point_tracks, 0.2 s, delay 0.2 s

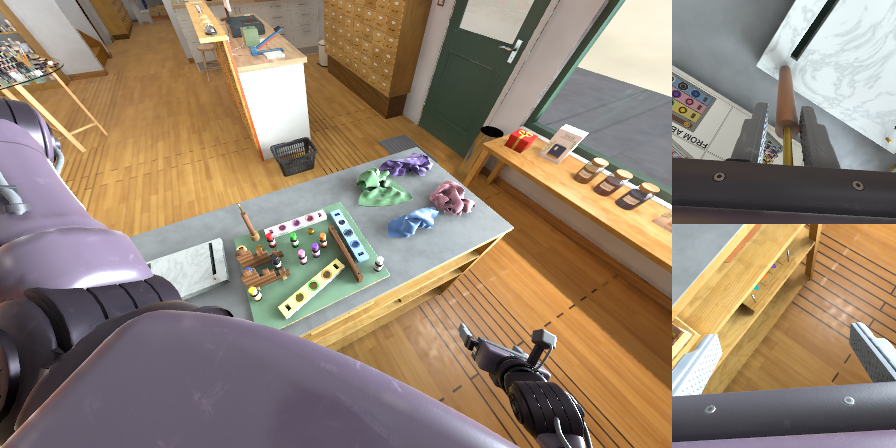R 369 280 540, 26 0 96, 91 32 -25, 110. L -637 184 634, 0 61 79, 59 -64 49, 27. Base. Camera 791, 0 -61 -79
0: (513.2, 371.0, 0.424)
1: (459.7, 327.6, 0.556)
2: (518.3, 351.9, 0.523)
10: (70.0, 269.2, 0.538)
11: (118.6, 281.8, 0.645)
12: (100.8, 294.7, 0.622)
base: (0.000, 0.000, 0.000)

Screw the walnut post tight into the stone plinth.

0: (513.3, 371.1, 0.424)
1: (459.8, 327.6, 0.556)
2: (518.4, 352.0, 0.523)
10: (70.3, 269.1, 0.539)
11: (116.8, 280.4, 0.648)
12: (103.2, 295.9, 0.620)
